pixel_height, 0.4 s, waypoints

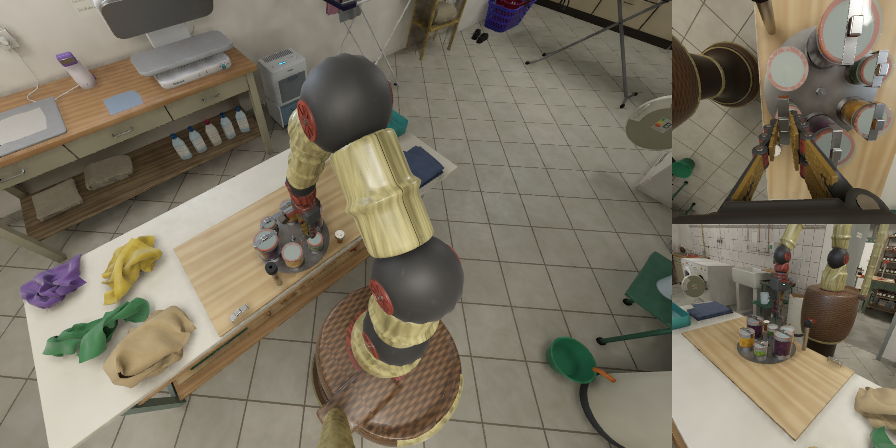R -92 826 471, 1 100 1, -65 0 76, 17. Camera 1003, 0 85 52, 100 0 0

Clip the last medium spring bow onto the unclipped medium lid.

R290242174499503501491
